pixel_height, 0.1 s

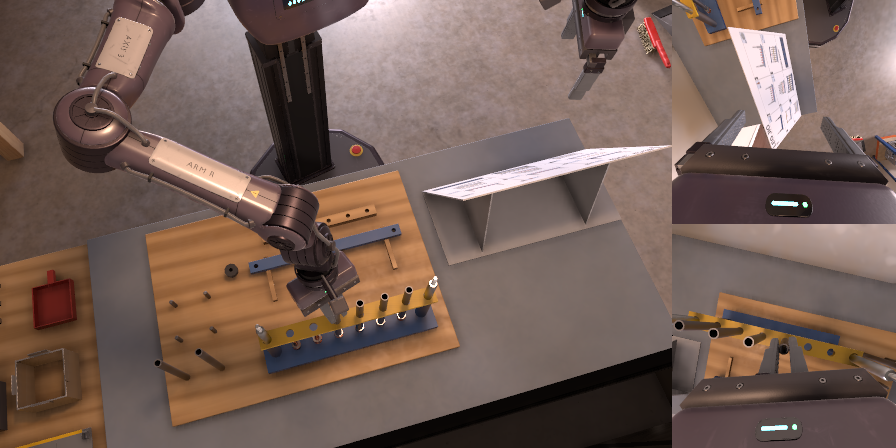R -34 989 244, 19 94 -29, -84 0 -54, 13. L 356 741 589, 0 100 0, 6 0 100, 110. Base. Camera 1216, -3 92 39, 100 3 0

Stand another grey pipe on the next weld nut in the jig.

R335311227500500500515 L572061475 B500500500
